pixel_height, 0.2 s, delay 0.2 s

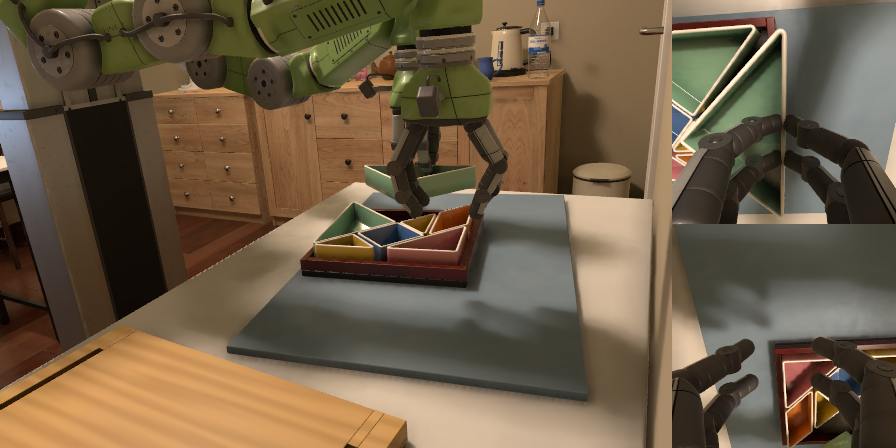R 110 188 578, 0 100 1, -93 0 37, 50, tips 18 -33 146, 18 33 147, -18 33 147, -18 -33 147. L 113 208 845, -1 100 -2, 41 2 91, 0, tips 19 5 145, 18 -8 146, -18 -7 145, -18 6 146. Base. Camera 318, -3 33 94, 100 9 0

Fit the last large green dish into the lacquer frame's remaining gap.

R439214130499500500500t500500500i500500500m500500500r500500500 L411167108499492501500t500469477i500545462m500544463r500458464
